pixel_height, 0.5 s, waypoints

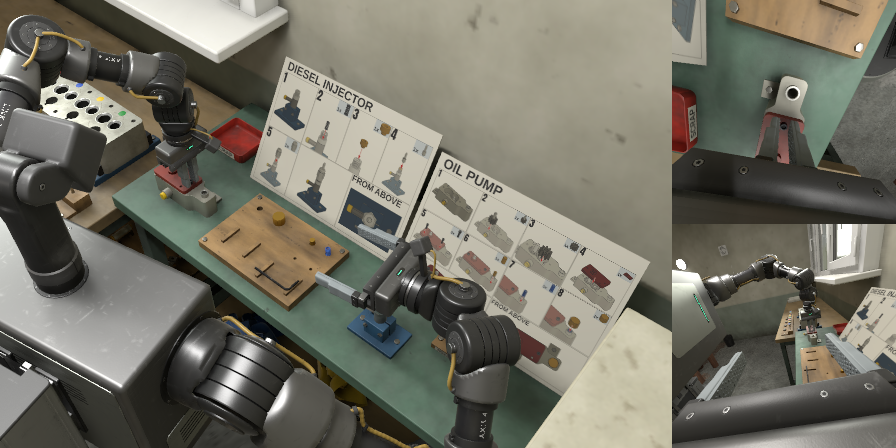R 6 895 747, -82 7 57, 57 -2 82, 110. L -337 1116 1156, 0 100 0, -63 0 -77, 13. Camera 1191, -1 74 67, 100 1 0

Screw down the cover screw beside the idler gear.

R344254295 L189177075500370500500
